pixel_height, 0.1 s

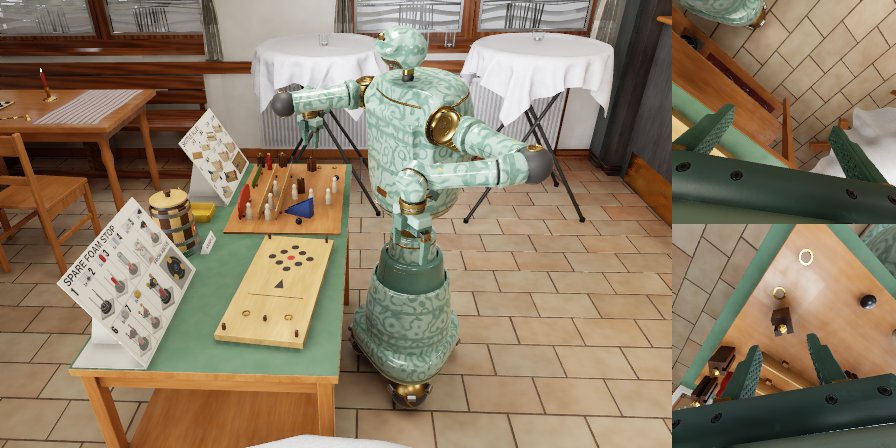R -123 804 2057, -1 100 0, 74 0 -67, 52. L 184 743 1128, 0 100 0, 47 0 -88, 110. Base. Camera 942, -1 51 86, 100 2 0

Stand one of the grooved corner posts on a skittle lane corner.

R310146125500499499496 L409248199 B500500500
